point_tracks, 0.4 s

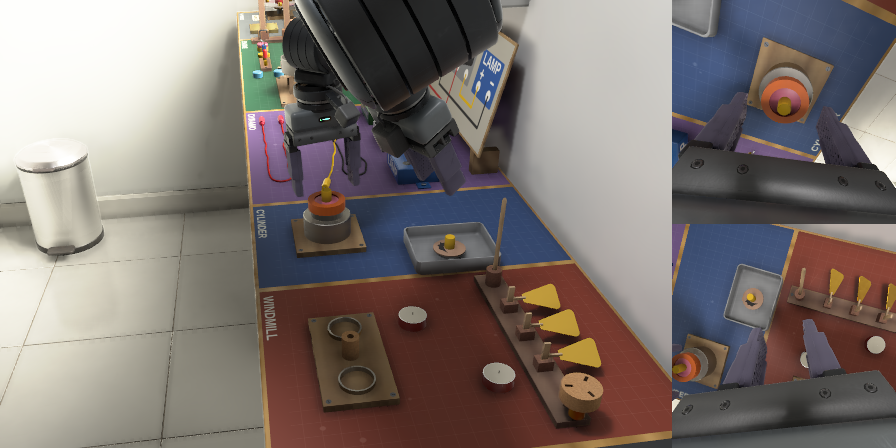R 129 -62 879, 42 62 66, 56 40 -73, 42. L -16 -66 1070, 7 87 48, -95 20 -23, 78. Base. Camera 566, -2 -87 -49
0: (403.6, 102.4, 0.799)
1: (421.8, 164.6, 0.901)
2: (454.7, 181.9, 0.856)
10: (318.3, 104.4, 1.012)
11: (293.8, 185.8, 1.059)
12: (355.1, 173.7, 1.081)
base: (0.000, 0.000, 0.000)

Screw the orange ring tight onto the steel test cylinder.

0: (402.9, 102.5, 0.800)
1: (421.3, 164.7, 0.902)
2: (454.1, 181.9, 0.856)
10: (283.9, 71.8, 0.997)
11: (281.7, 160.3, 1.042)
12: (341.5, 135.0, 1.053)
